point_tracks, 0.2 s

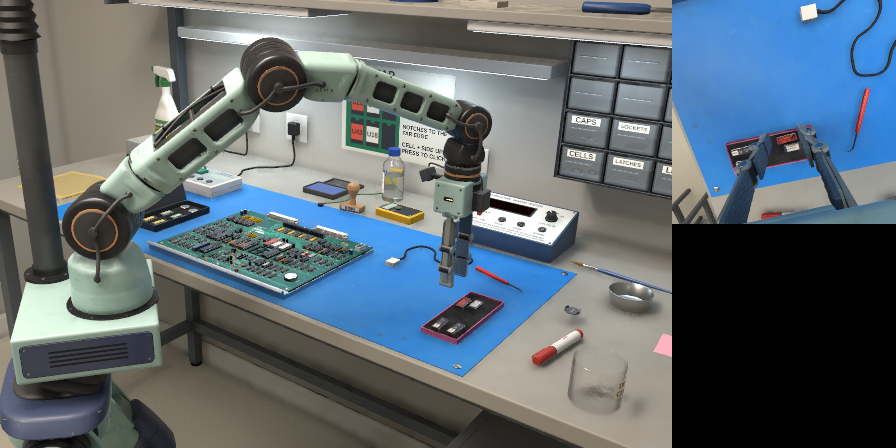R 220 85 1328, -2 93 36, 57 -29 77, 46. Base. Camera 617, 1 -94 -35
0: (458.3, 208.3, 1.284)
1: (445.1, 275.1, 1.302)
2: (461.1, 263.1, 1.353)
base: (0.000, 0.000, 0.000)

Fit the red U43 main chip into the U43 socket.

0: (468.3, 217.0, 1.279)
1: (455.6, 284.1, 1.296)
2: (471.2, 271.6, 1.347)
